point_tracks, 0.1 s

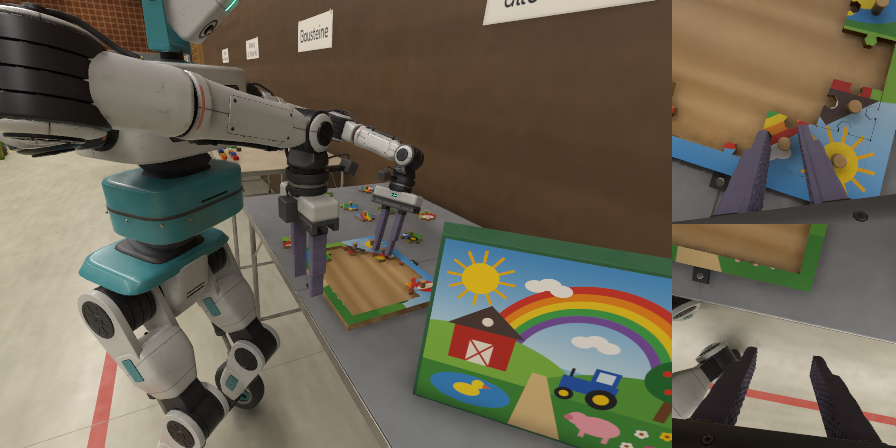R -51 98 594, -4 91 40, 49 37 -79, 58. L 130 69 920, -26 96 13, -76 -28 58, 30. Base. Camera 458, 4 -92 -40
0: (306.5, 216.0, 0.545)
1: (297.7, 267.3, 0.625)
2: (316.1, 288.9, 0.563)
10: (393.7, 206.2, 0.905)
11: (374.1, 244.8, 0.935)
12: (389.4, 250.7, 0.906)
base: (0.000, 0.000, 0.000)

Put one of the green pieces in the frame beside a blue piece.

10: (394.5, 199.7, 0.897)
11: (374.7, 238.8, 0.927)
12: (390.1, 244.6, 0.898)
